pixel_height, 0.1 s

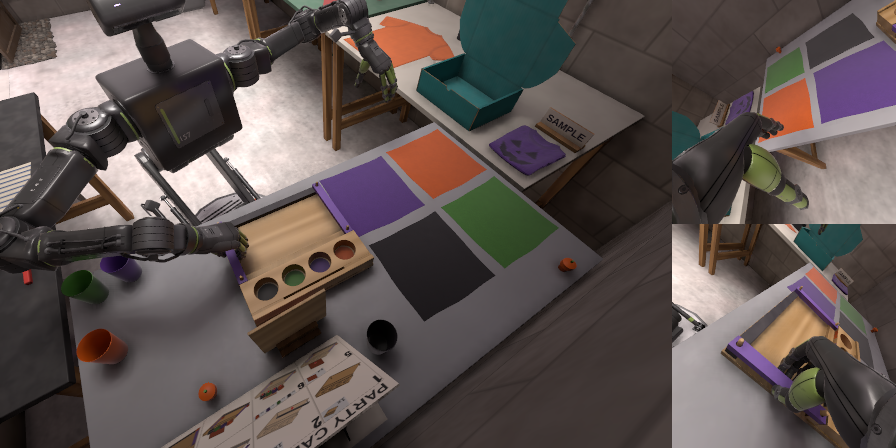R -263 682 375, -1 100 2, 79 0 62, 16, tips 16 32 124, 21 64 126, 4 62 125, -12 60 121, -28 60 109. L 124 560 889, 0 100 -1, -79 0 61, 96, tips 15 12 123, 21 -106 124, 4 -106 125, -13 -107 122, -28 -104 102. Base. Camera 725, 1 83 56, 100 -1 0

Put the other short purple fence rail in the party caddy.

R228250041500500500508t497491502i502516502m500516502r501485483l505488492 L371090165 B500500500
